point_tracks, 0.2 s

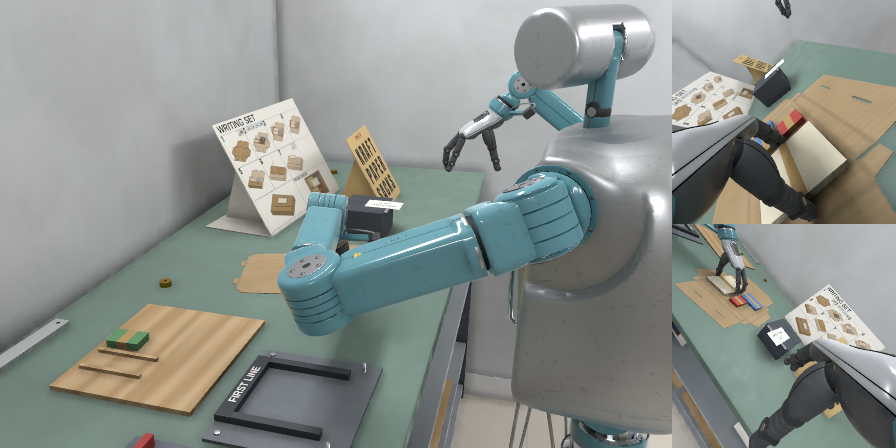R 333 -140 1575, 1 94 35, -100 -1 4, 96, tips 15 -12 123, 21 106 124, 4 106 125. L 4 108 1320, 1 90 44, -3 44 -90, 93, tips 15 5 124, 21 -101 125, 4 -104 125. Base. Camera 583, -1 -94 -35
0: (475.3, 116.4, 1.533)
1: (496.0, 165.5, 1.572)
2: (447.9, 165.4, 1.577)
3: (0.015, -0.012, 0.123)
4: (0.021, 0.106, 0.124)
5: (0.004, 0.106, 0.125)
10: (336.7, 223.1, 1.267)
11: (336.2, 290.7, 1.270)
12: (337.9, 262.1, 1.371)
13: (0.015, 0.005, 0.124)
14: (0.021, -0.101, 0.125)
15: (0.004, -0.104, 0.125)
base: (0.000, 0.000, 0.000)

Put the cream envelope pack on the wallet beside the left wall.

0: (475.3, 116.3, 1.532)
1: (496.0, 165.5, 1.572)
2: (447.9, 165.4, 1.577)
10: (336.8, 222.3, 1.267)
11: (336.5, 289.6, 1.275)
12: (338.1, 259.6, 1.374)
13: (0.015, 0.006, 0.124)
15: (0.004, -0.103, 0.125)
